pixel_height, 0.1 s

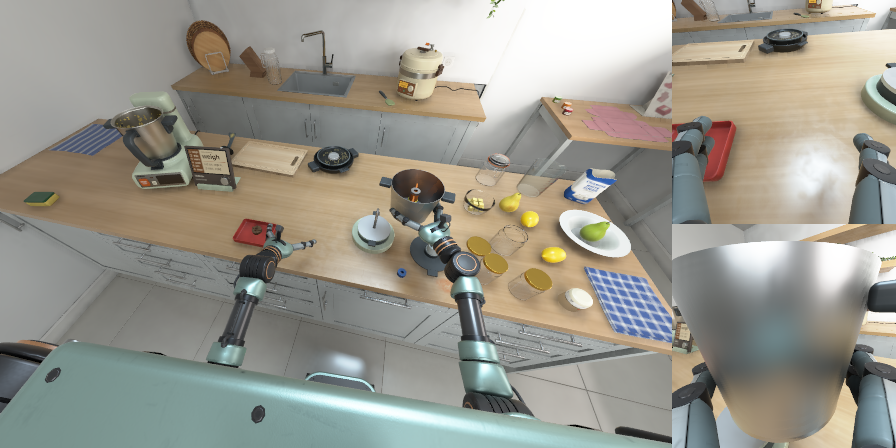R 254 536 491, -32 0 95, 95 0 32, 126, tips 0 -75 145, 12 69 147, -12 66 147. L -160 657 461, 19 53 83, 96 10 -28, 126, tips 0 84 140, 12 -83 141, -12 -83 141. Base. Head 8 52. Camera 764, 0 79 61, 100 0 0

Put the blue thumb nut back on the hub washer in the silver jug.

R414205229500500500485t500546506i500452503m500474503 L290234106500500500500t500500500i500500500m500500500 B501500550
